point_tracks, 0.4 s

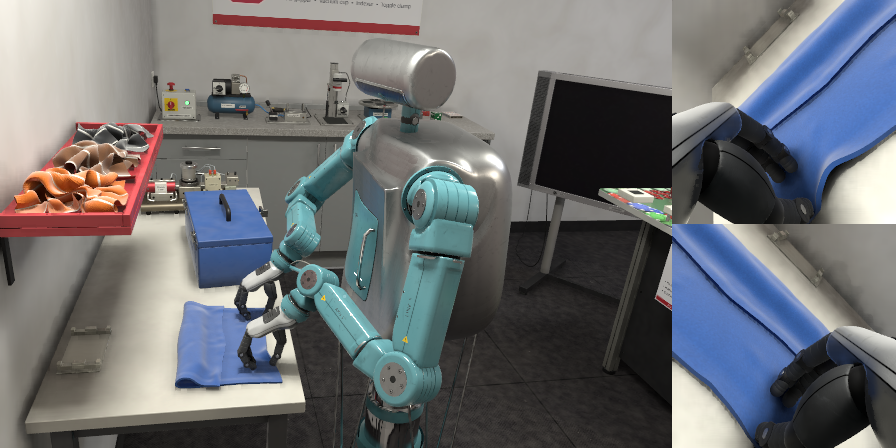R -196 221 1435, -8 93 37, -98 0 -20, 27, tips 15 26 124, 21 67 126, 4 68 125. L -158 295 1257, -8 93 37, 98 1 21, 27, tips 15 -26 124, 21 -68 126, 4 -68 125. Base. Camera 768, 6 -93 -37
0: (257.0, 269.2, 1.391)
1: (265.0, 312.5, 1.440)
2: (246.0, 313.0, 1.430)
3: (0.015, 0.026, 0.124)
4: (0.021, 0.067, 0.126)
5: (0.004, 0.068, 0.125)
10: (264.0, 311.4, 1.213)
11: (272.8, 359.2, 1.262)
12: (250.9, 360.2, 1.252)
13: (0.015, -0.026, 0.124)
14: (0.021, -0.068, 0.126)
15: (0.004, -0.068, 0.125)
base: (0.000, 0.000, 0.000)

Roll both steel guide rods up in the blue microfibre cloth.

0: (255.2, 270.2, 1.391)
1: (260.8, 313.6, 1.439)
2: (247.1, 314.0, 1.432)
3: (0.015, 0.033, 0.125)
4: (0.021, 0.059, 0.126)
5: (0.004, 0.060, 0.125)
10: (262.2, 312.2, 1.213)
11: (269.0, 360.1, 1.261)
12: (251.5, 360.9, 1.254)
13: (0.015, -0.030, 0.124)
14: (0.021, -0.062, 0.125)
15: (0.004, -0.063, 0.125)
